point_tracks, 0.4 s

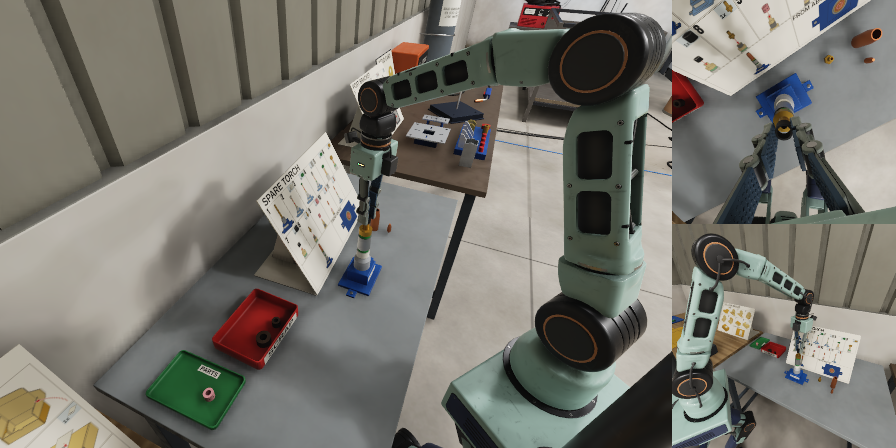R 76 -26 839, -4 78 63, 62 -48 63, 20. Base. Camera 721, 3 -78 -62
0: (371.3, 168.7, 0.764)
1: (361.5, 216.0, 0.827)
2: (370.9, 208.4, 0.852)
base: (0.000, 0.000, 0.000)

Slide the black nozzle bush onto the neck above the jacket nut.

0: (371.0, 171.8, 0.769)
1: (361.9, 218.0, 0.833)
2: (370.0, 211.4, 0.855)
